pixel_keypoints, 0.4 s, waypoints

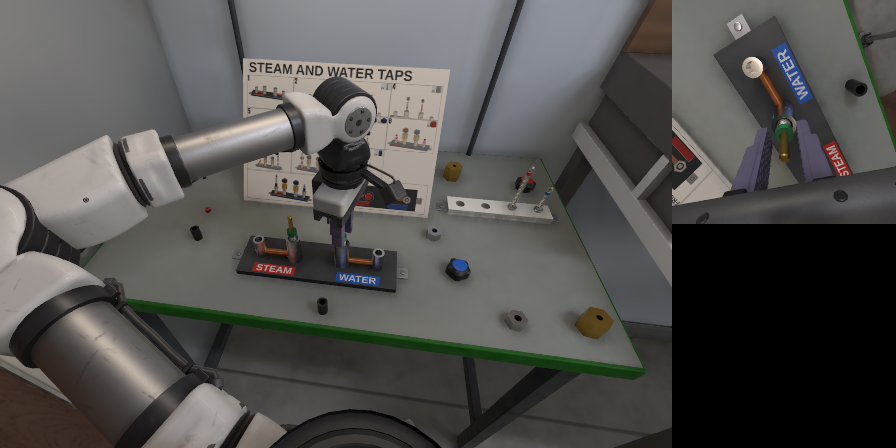R 11 15 570, 1 70 72, -40 66 -64, 26. Base. Head 8 46. Camera 517, 0 -70 -72

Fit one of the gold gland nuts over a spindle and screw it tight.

R507414471511487479500516472 B500500500
